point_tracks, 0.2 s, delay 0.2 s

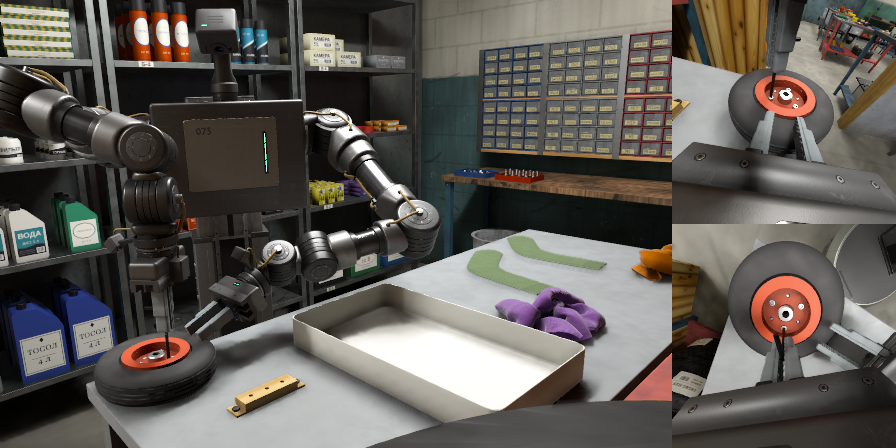R -285 165 879, 3 97 22, 11 -22 97, 4. L -251 192 957, -65 54 -53, -70 -14 70, 28. Base. Camera 460, -3 -97 -23
0: (156.7, 252.7, 0.852)
1: (161.1, 324.8, 0.867)
2: (167.3, 318.9, 0.891)
10: (245.8, 288.7, 1.021)
11: (190.3, 325.3, 0.974)
12: (204.0, 332.8, 0.940)
base: (0.000, 0.000, 0.000)

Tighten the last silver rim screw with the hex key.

0: (156.6, 252.6, 0.853)
1: (167.3, 323.3, 0.873)
2: (161.4, 320.1, 0.887)
10: (246.2, 291.2, 1.022)
11: (191.3, 328.7, 0.975)
12: (204.9, 336.3, 0.941)
